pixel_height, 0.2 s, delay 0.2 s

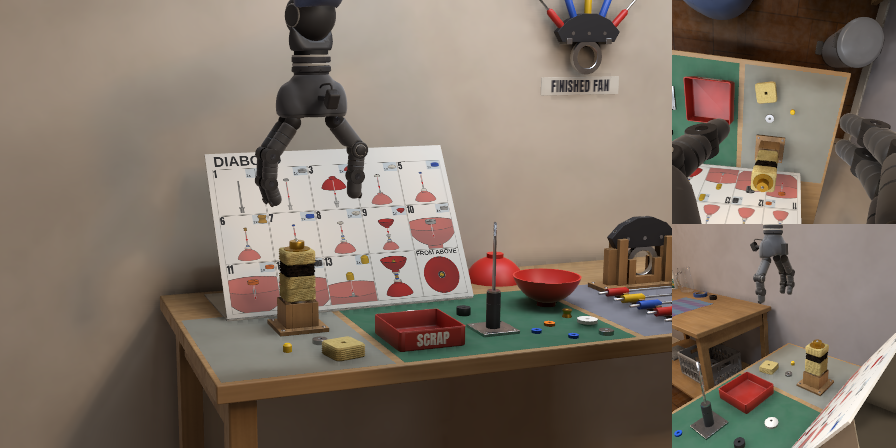R -36 211 1517, 1 100 0, -93 1 -37, 114, tips 0 -69 177, 15 68 178, -15 68 178. Camera 487, 0 17 98, 100 1 0

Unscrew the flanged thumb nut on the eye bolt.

R311190271501502501501t500500500i500501500m500501500
